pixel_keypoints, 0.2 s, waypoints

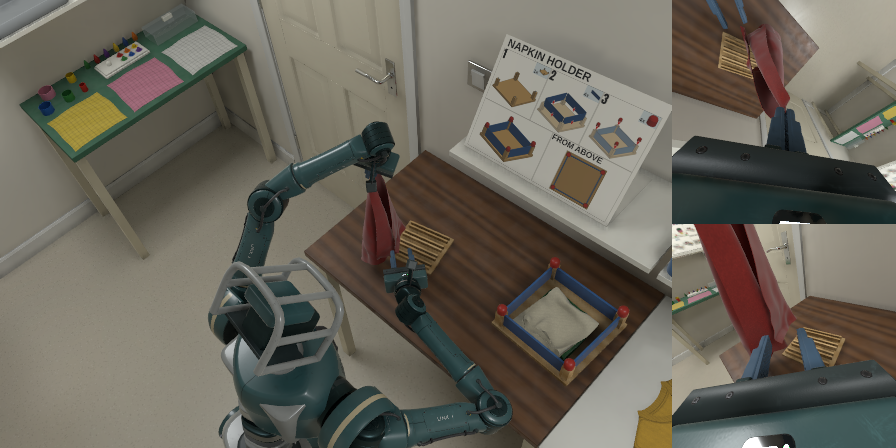R 181 85 1705, -3 -62 78, 99 -15 -8, 36. L 88 -125 1554, -2 30 96, -94 -34 8, 2. Base. Camera 2369, -14 -61 -78

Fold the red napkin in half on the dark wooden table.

R568585506554542506573538506 L538396500529421500539428500
